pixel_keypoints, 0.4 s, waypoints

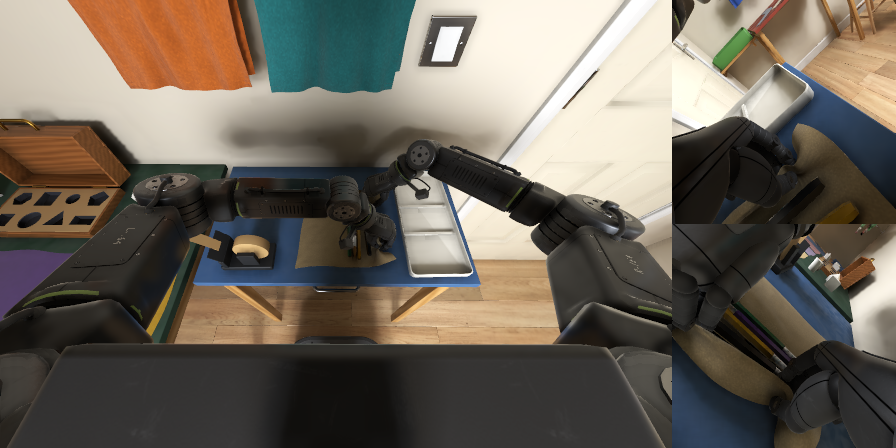R 106 -54 651, 0 52 85, -100 0 0, 0, tips 15 35 102, 20 47 104, 5 45 103, -8 34 49, -18 34 45. L 109 56 583, -1 53 85, -100 -1 0, 0, tips 14 -37 102, 20 -47 104, 4 -47 103, -8 -34 49, -18 -34 44. Base. Head 0 58. Camera 1337, 0 -53 -85

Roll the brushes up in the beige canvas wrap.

R542428501t501515493i498489497m500493497r500501498l500501498 L550493502537530501544530501t501486494i498510496m500507497r499499498l500499499 B501500500 E505498
